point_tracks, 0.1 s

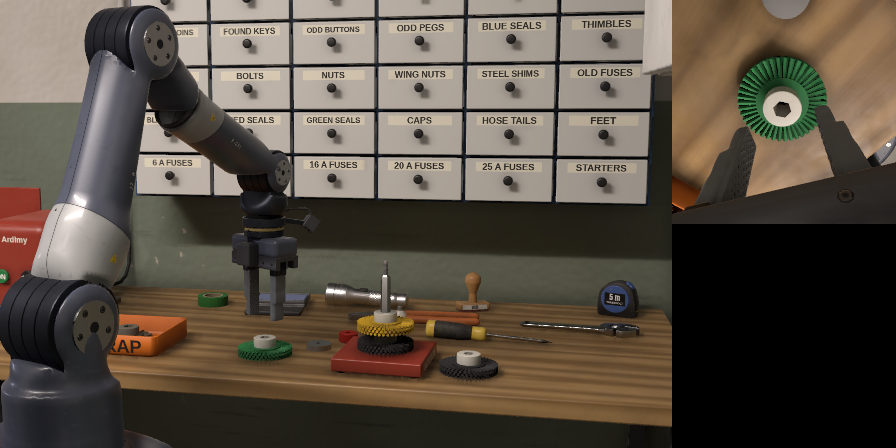R -115 139 1483, 0 99 13, 70 9 -71, 50. Camera 406, 0 -99 -13
0: (263.2, 235.3, 1.468)
1: (249.9, 305.6, 1.508)
2: (277.8, 312.4, 1.459)

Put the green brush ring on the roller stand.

0: (263.4, 237.4, 1.468)
1: (250.5, 307.7, 1.508)
2: (278.4, 314.4, 1.458)
